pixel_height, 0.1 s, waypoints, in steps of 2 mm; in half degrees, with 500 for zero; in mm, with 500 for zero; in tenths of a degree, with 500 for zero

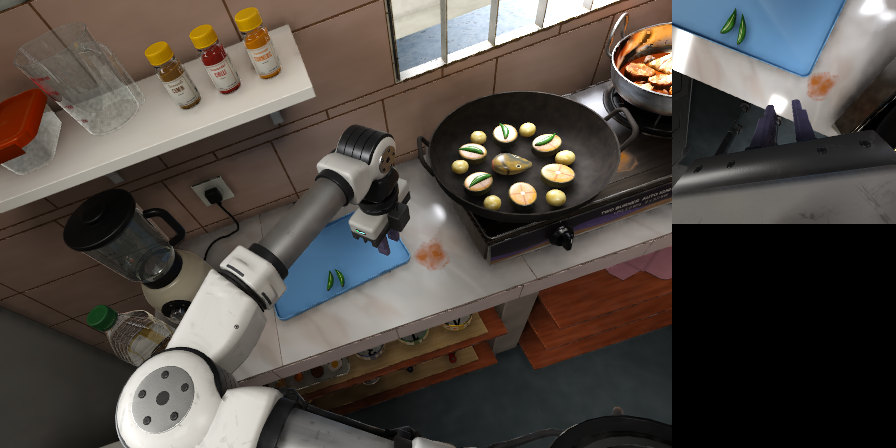R -43 582 383, 1 100 -1, 57 0 82, 23. Base. Camera 1382, -19 78 59, 97 24 0

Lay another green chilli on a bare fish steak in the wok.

R372249388500519500500 B500500500
